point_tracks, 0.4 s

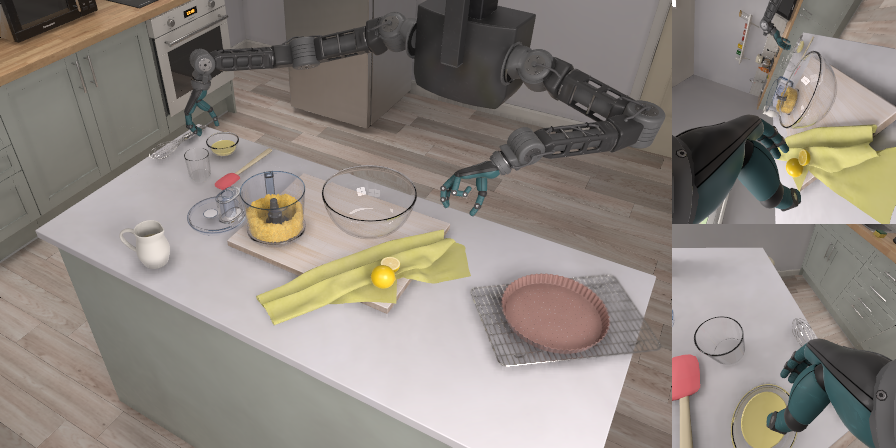R -443 -332 2118, 45 77 46, -89 44 15, 54, tips 15 12 124, 21 81 125, 4 82 126, -12 81 122. L 322 -45 1598, -29 94 18, 92 32 -22, 54, tips 14 -12 124, 24 -81 125, 6 -81 126, -10 -40 66. Base. Camera 1180, -2 -77 -63
0: (186.6, 96.5, 2.063)
1: (215.5, 121.6, 2.112)
2: (197.0, 131.5, 2.123)
3: (0.015, 0.012, 0.124)
4: (0.021, 0.081, 0.125)
5: (0.004, 0.082, 0.126)
6: (-0.012, 0.081, 0.122)
10: (474.3, 161.4, 1.576)
11: (472.9, 210.3, 1.590)
12: (445.4, 201.2, 1.606)
13: (0.014, -0.012, 0.124)
14: (0.024, -0.081, 0.125)
15: (0.006, -0.081, 0.126)
16: (-0.010, -0.040, 0.066)
base: (0.000, 0.000, 0.000)

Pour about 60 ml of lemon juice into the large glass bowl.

0: (186.0, 96.8, 2.066)
1: (214.9, 121.8, 2.115)
2: (196.4, 131.6, 2.127)
5: (0.004, 0.081, 0.126)
6: (-0.012, 0.082, 0.122)
10: (474.3, 161.4, 1.576)
11: (473.0, 210.3, 1.590)
12: (445.4, 201.2, 1.606)
16: (-0.010, -0.041, 0.066)
